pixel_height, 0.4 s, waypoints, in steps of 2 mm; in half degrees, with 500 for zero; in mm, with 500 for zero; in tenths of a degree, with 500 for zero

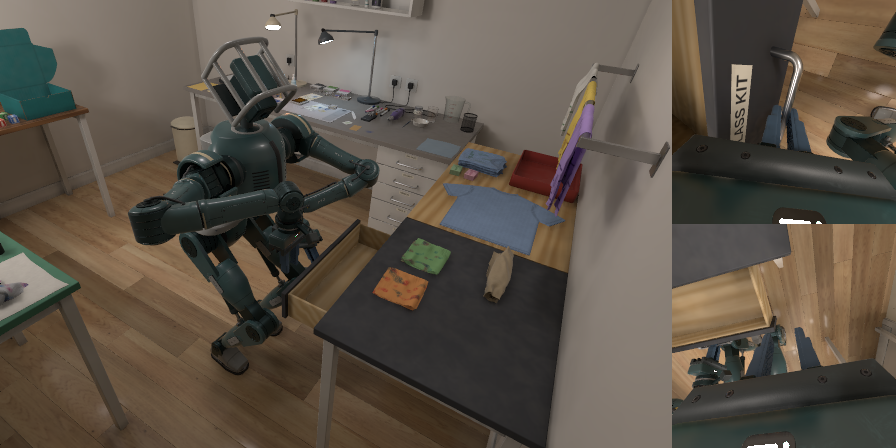R -80 686 799, 1 100 0, -51 0 -86, 31. L -15 929 1102, 42 87 -26, -75 50 43, 10. Base. Camera 1592, 4 57 82, 100 -6 0

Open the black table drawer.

R289263453 L310259331504500506490 B500500500
